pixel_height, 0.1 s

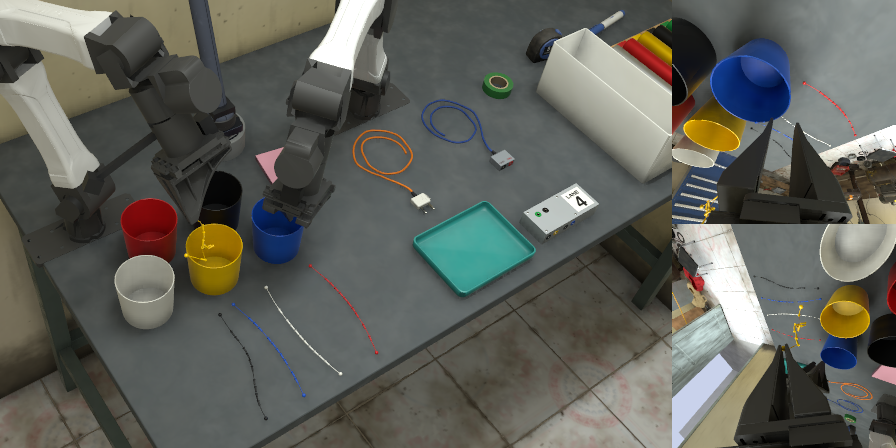R -106 949 783, 47 84 -27, -51 50 70, 5. L 55 1074 896, -12 96 -24, 92 2 -39, 26. Camera 1188, 8 77 64, 99 -10 0

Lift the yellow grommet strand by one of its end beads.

R185194255490487499497 L299217114500500500500
